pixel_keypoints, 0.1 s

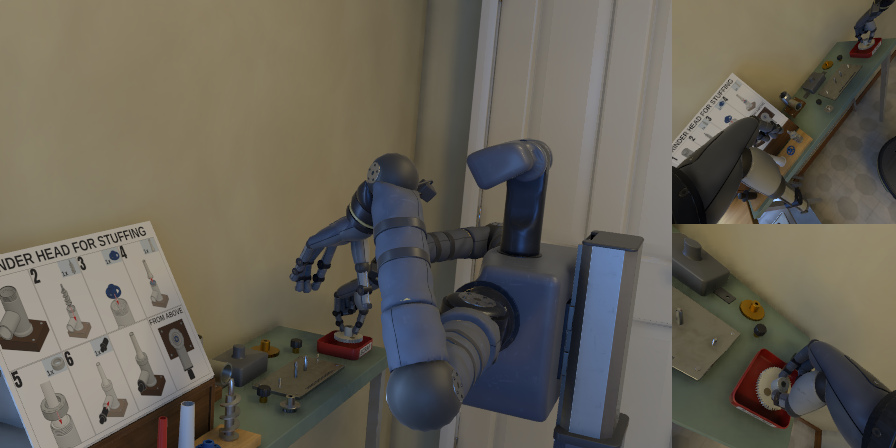R 29 242 1989, -6 98 19, -91 -14 40, 9, tips 15 29 124, 16 61 125, 7 45 63, -10 42 56, -22 41 52. L 4 106 1321, -7 98 19, 71 18 -68, 96, tips 15 12 123, 21 -106 124, 4 -106 125, -13 -107 122, -28 -104 102. Base. Camera 669, 7 -98 -19

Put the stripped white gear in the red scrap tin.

R515588502515663503507661501t500507498i501492497m500500500r500499500l501499501 L507488500 B500500500
